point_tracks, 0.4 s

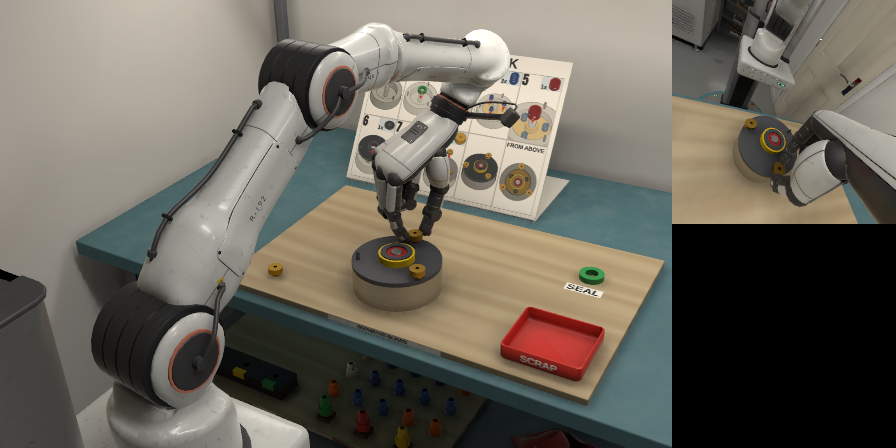R 130 8 1382, 6 87 48, -90 25 -35, 8, tips 22 45 176, 22 86 178, 9 61 101, -14 57 90, -30 56 80. Base. Camera 776, -6 -87 -49
0: (411.8, 162.6, 1.324)
1: (419.8, 225.7, 1.387)
2: (405.6, 229.9, 1.377)
3: (0.022, 0.045, 0.176)
4: (0.022, 0.086, 0.178)
5: (0.009, 0.061, 0.101)
6: (-0.014, 0.057, 0.090)
7: (-0.030, 0.056, 0.080)
base: (0.000, 0.000, 0.000)

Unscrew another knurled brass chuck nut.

0: (411.5, 162.8, 1.324)
1: (416.0, 225.6, 1.388)
2: (409.3, 230.5, 1.375)
3: (0.022, 0.052, 0.174)
4: (0.023, 0.077, 0.176)
5: (0.009, 0.062, 0.093)
6: (-0.014, 0.058, 0.083)
7: (-0.030, 0.058, 0.075)
